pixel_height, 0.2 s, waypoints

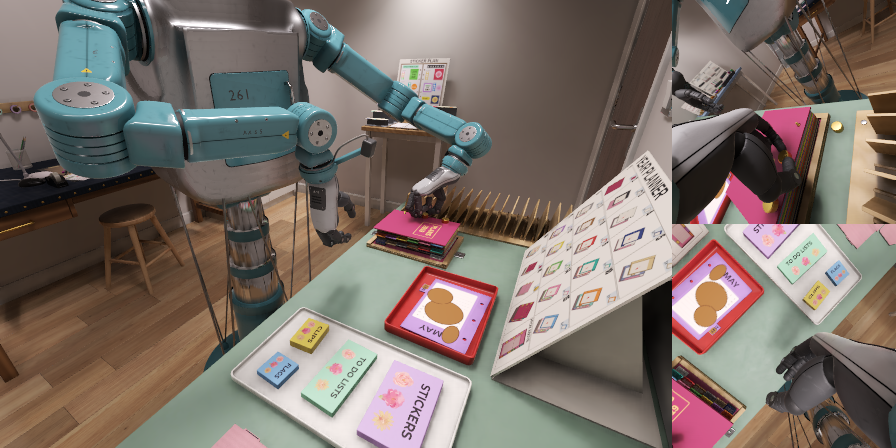R 17 296 605, 42 62 66, -33 79 -52, 30, tips 15 24 125, 21 70 126, 4 69 126. L 221 375 793, 0 100 0, 95 0 30, 5, tips 20 -32 106, 18 -59 108, 7 -44 63. Base. Camera 427, -1 44 90, 100 2 0

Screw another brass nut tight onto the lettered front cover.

R347223131500500500500t500500500i500500500m500500500 L423218052500545500495t499496498i501505497m500500500 B500500500
